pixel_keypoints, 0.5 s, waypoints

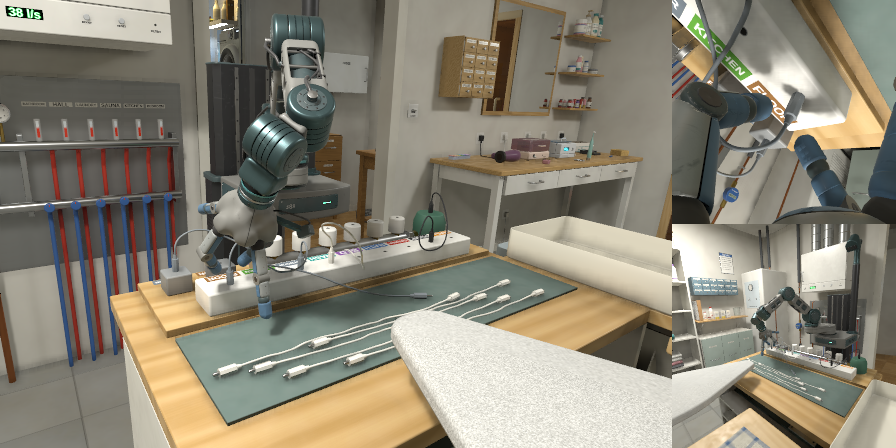R -189 68 802, -39 69 61, -74 16 -65, 34, tips 0 -26 157, 123 0 139, 0 26 157, -123 0 139. Base. Camera 1180, 4 -96 -28

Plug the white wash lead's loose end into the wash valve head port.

R422383480423468473399475480t500500500i500500500m500501500r500500500 B500500500
